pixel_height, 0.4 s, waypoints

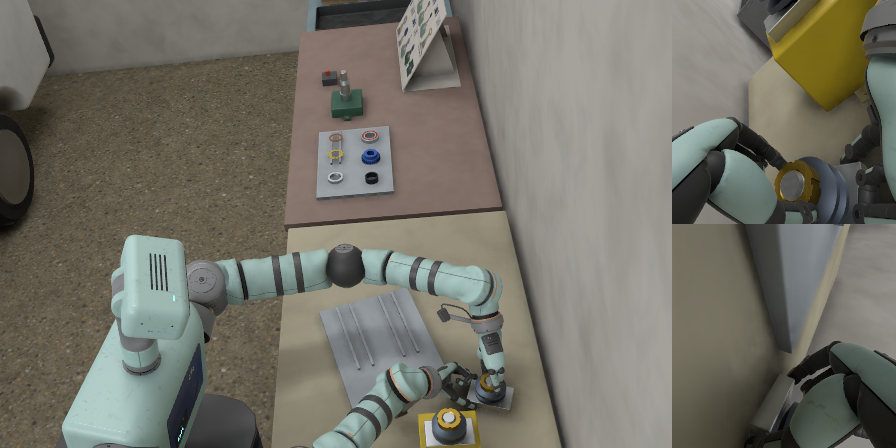R 130 1372 979, 76 60 -23, 28 0 96, 34, tips 14 8 105, 13 71 106, 6 38 53. L 161 1323 969, 0 100 0, -25 0 97, 23, tips 14 -15 105, 11 -64 105, 5 -38 53. Base. Camera 1383, -8 66 75, 99 12 0

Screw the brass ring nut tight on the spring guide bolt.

R474391010500499500506t501495499i500505500m500500500 L489380061500486500506t500505500i500494500m500500501 B500500500
